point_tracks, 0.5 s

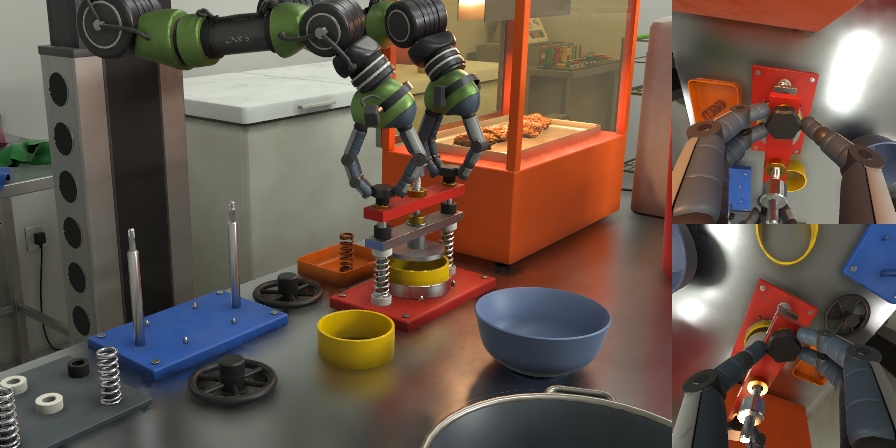R 67 -54 1184, 1 96 29, -99 -4 17, 30, tips 0 -26 145, 12 21 146, -12 22 147. L 179 -89 1306, 1 95 30, 77 19 -61, 30, tips 0 25 145, 12 -23 147, -12 -22 147. Base. Camera 488, 0 -96 -29
0: (382.4, 101.3, 1.149)
1: (399.1, 185.7, 1.180)
2: (364.0, 184.4, 1.188)
3: (0.000, -0.026, 0.145)
4: (0.012, 0.021, 0.146)
5: (-0.012, 0.022, 0.147)
10: (451.4, 90.6, 1.270)
11: (462.4, 169.1, 1.290)
12: (435.2, 164.5, 1.321)
13: (0.000, 0.025, 0.145)
14: (0.012, -0.023, 0.147)
15: (-0.012, -0.022, 0.147)
base: (0.000, 0.000, 0.000)

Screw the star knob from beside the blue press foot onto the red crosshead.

0: (382.2, 101.2, 1.150)
1: (391.7, 181.2, 1.207)
2: (370.0, 189.1, 1.161)
3: (0.000, -0.028, 0.145)
4: (0.012, 0.027, 0.146)
5: (-0.012, 0.028, 0.147)
10: (452.0, 90.6, 1.273)
11: (464.9, 165.1, 1.319)
12: (432.9, 168.6, 1.295)
13: (0.000, 0.029, 0.145)
14: (0.012, -0.028, 0.147)
15: (-0.012, -0.027, 0.147)
